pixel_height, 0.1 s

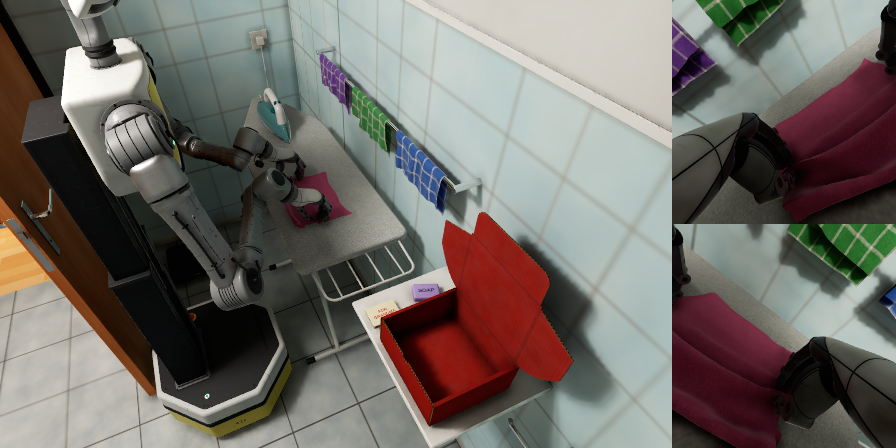R -125 964 1023, 7 100 3, 92 -8 38, 16, tips 17 38 131, 24 67 133, 6 74 134, -11 73 132. L -213 965 1231, 8 100 3, -92 9 -39, 20, tips 17 -38 131, 24 -72 134, 7 -76 135, -11 -75 131. Base. Camera 999, -4 70 71, 100 6 0

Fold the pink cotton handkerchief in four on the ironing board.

R314216034501500499488t499507498i500496499m500495500r500496500 L292179030500500500510t499508502i500499500m500501500r500502500 B500500500
